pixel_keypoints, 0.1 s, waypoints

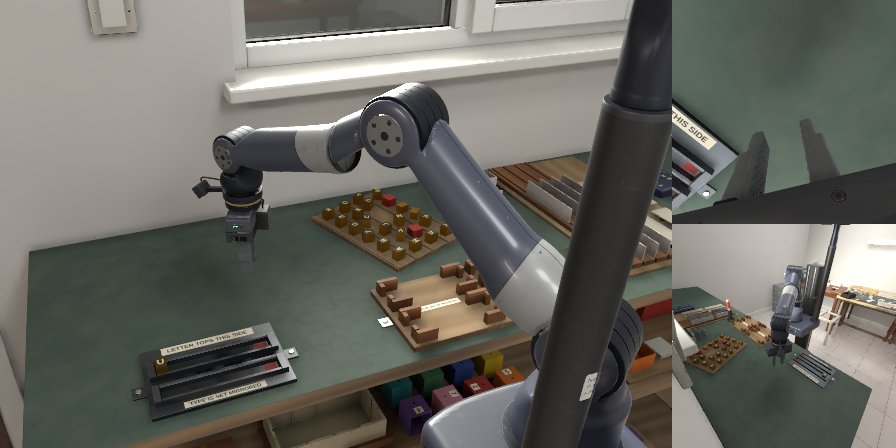R -164 69 1157, 0 87 50, 7 -50 86, 31. Base. Camera 728, 1 -86 -50

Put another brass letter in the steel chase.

R452433577443520578454502574 B500499500
